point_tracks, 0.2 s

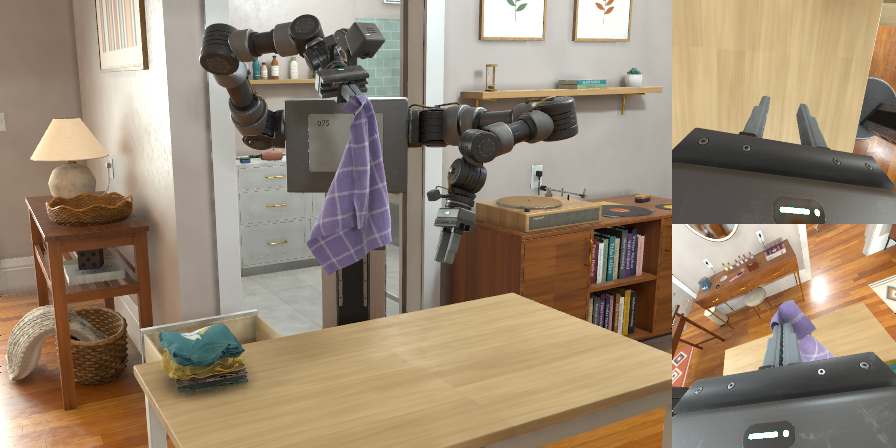R 50 -260 1516, 39 62 -68, -92 20 -34, 2. L 261 82 1703, -28 96 -8, -33 -2 94, 39. Base. Camera 1445, -1 -98 -21
0: (336.7, 75.5, 1.598)
1: (362.9, 101.5, 1.519)
2: (353.8, 102.9, 1.512)
10: (456.4, 209.3, 1.713)
11: (437.6, 256.0, 1.731)
12: (449.2, 257.6, 1.676)
base: (0.000, 0.000, 0.000)

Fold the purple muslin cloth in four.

0: (337.8, 75.3, 1.598)
1: (363.7, 101.3, 1.520)
2: (355.2, 102.6, 1.513)
10: (457.0, 209.3, 1.713)
11: (438.0, 256.0, 1.732)
12: (449.7, 257.5, 1.676)
base: (0.000, 0.000, 0.098)
